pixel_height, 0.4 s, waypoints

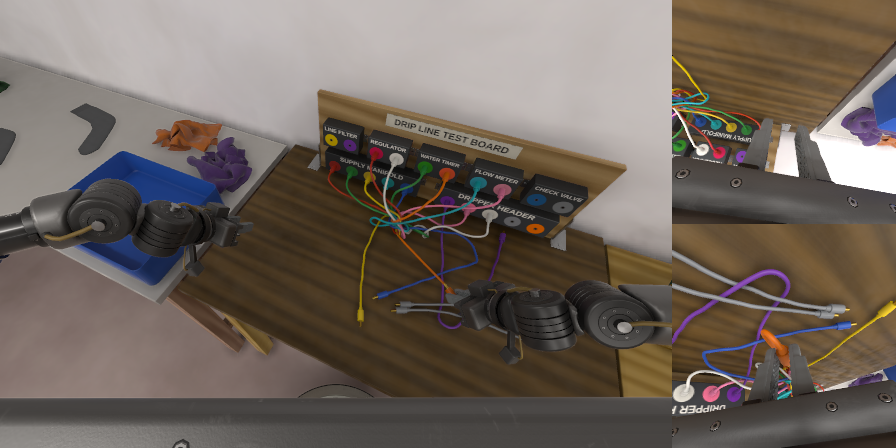R 270 622 246, -24 83 51, -90 0 -44, 14. L -221 551 396, 32 75 58, -88 0 48, 28. Base. Head 0 54. Camera 725, 0 81 58, 100 0 0

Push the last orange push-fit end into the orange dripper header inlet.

R483293105501537500486 L241223174 B500500500
